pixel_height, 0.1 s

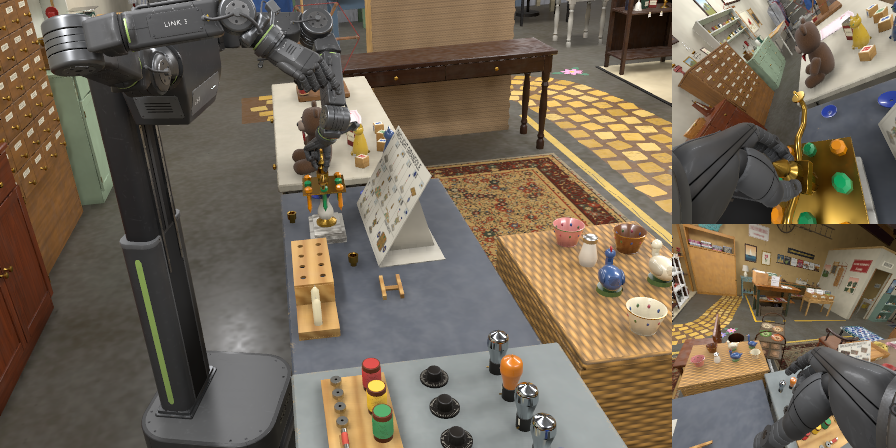R -56 338 1224, 28 87 39, 81 0 -58, 53, tips 12 -5 104, 12 84 105, 5 37 62, -8 34 55, -18 33 50. L -94 742 1806, 0 100 0, 65 0 -76, 19, tips 14 -23 104, 20 -55 106, 6 -54 105, -9 -36 47, -18 -35 43. Base. Camera 961, -3 46 89, 100 7 0

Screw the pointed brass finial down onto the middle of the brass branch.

R318086623500500500501t500500500i499499500m500500499l500500499 L320166220500515500484t494482494i498511497m500506498r500501500l500500500 B500500500
